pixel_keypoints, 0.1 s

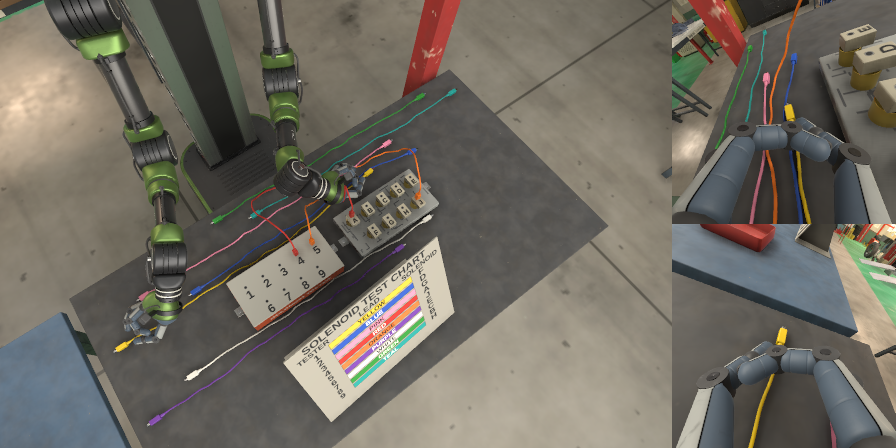R -506 274 1085, -73 64 24, -68 -72 -14, 1, tips 0 -19 145, 12 -21 98, -12 18 146. L 62 -143 1259, 63 -39 67, 48 88 7, 1, tips 0 19 146, 12 22 98, -12 -18 146. Base. Camera 1979, 1 -38 -93

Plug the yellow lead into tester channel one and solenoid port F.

R327621502301669503292658502i500500501m500500500 L495445504523427503521422503t500500500i500500499m500500500 B500500500
